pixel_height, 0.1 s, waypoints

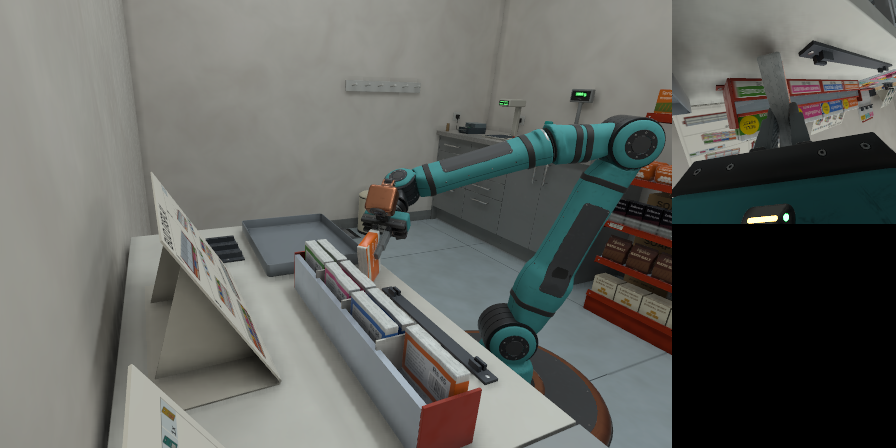R 98 372 880, -38 51 -77, 90 0 -45, 16. Base. Camera 455, 1 33 94, 100 -3 0

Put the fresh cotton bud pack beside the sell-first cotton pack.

R370249092521500490499 B500501500
